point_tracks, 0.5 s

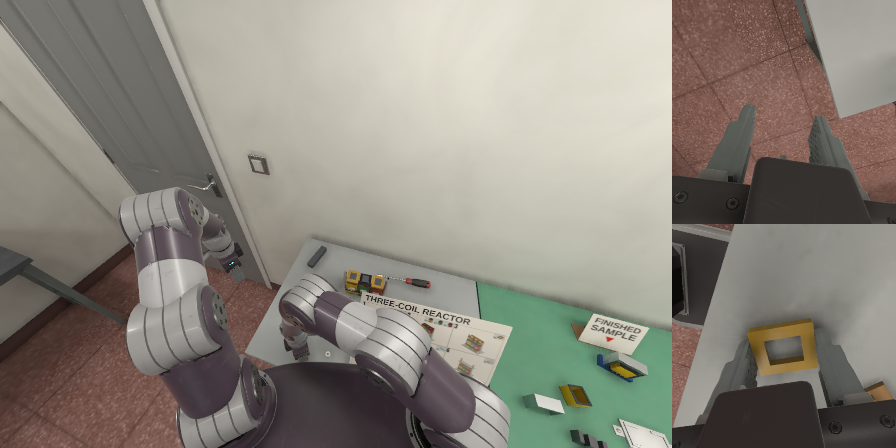R -122 451 806, 0 70 71, -32 -67 67, 53. L -345 167 774, -1 70 71, 63 56 -54, 50. Base. Camera 905, 0 -70 -71
0: (297.0, 337.1, 0.720)
1: (303.4, 359.4, 0.781)
2: (298.9, 338.1, 0.830)
10: (223.0, 249.9, 0.688)
11: (239.3, 278.3, 0.755)
12: (231.4, 264.6, 0.793)
base: (0.000, 0.000, 0.000)

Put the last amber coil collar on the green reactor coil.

0: (306.3, 317.8, 0.693)
1: (310.5, 341.4, 0.756)
2: (308.3, 322.5, 0.800)
